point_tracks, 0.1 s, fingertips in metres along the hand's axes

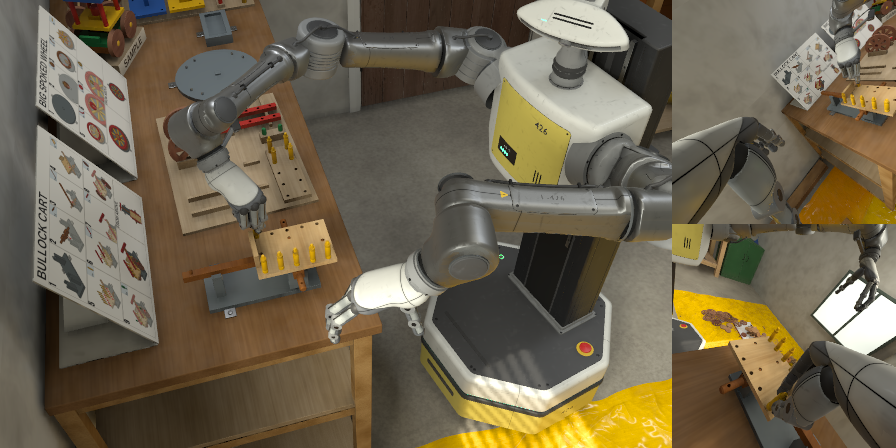R -165 2 1406, 8 70 71, 70 47 -54, 1, tips 17 38 134, 18 62 136, 7 48 68, -11 47 60. L 63 150 1048, 3 67 74, 100 2 -6, 104, tips 9 10 133, 25 -112 135, 7 -113 135, -11 -113 131. Base. Camera 1174, -3 -67 -74
0: (242.8, 179.9, 1.320)
1: (249.8, 221.4, 1.411)
2: (256.3, 226.3, 1.400)
3 thumb: (0.017, 0.038, 0.134)
4 index: (0.018, 0.062, 0.136)
5 middle: (0.007, 0.048, 0.068)
6 ring: (-0.011, 0.047, 0.060)
10: (377.9, 273.1, 0.960)
11: (418.1, 323.4, 1.045)
12: (335.8, 321.3, 1.052)
13 thumb: (0.009, 0.010, 0.133)
14 index: (0.025, -0.112, 0.135)
15 middle: (0.007, -0.113, 0.135)
16 ring: (-0.011, -0.113, 0.131)
base: (0.000, 0.000, 0.000)

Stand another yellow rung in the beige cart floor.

0: (242.8, 179.9, 1.320)
1: (249.6, 221.3, 1.412)
2: (256.5, 226.5, 1.400)
3 thumb: (0.017, 0.037, 0.134)
4 index: (0.018, 0.063, 0.136)
10: (377.8, 272.9, 0.960)
11: (418.1, 323.3, 1.045)
12: (335.8, 321.2, 1.052)
